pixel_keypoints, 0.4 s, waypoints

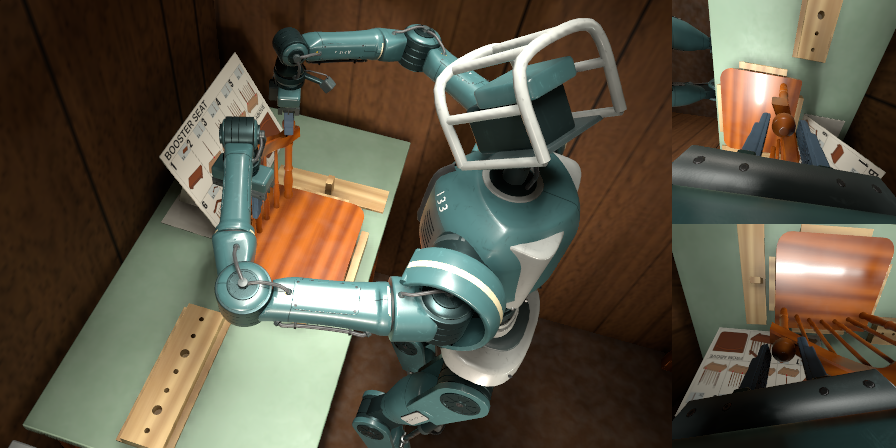R -108 -234 1412, -7 61 79, 0 79 -61, 38. L -184 -33 1250, -7 61 79, -94 -31 15, 38. Base. Camera 1302, 7 -61 -79

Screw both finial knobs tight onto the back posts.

R453286500451338496454357504 L406415500399472497419477503 B500500500
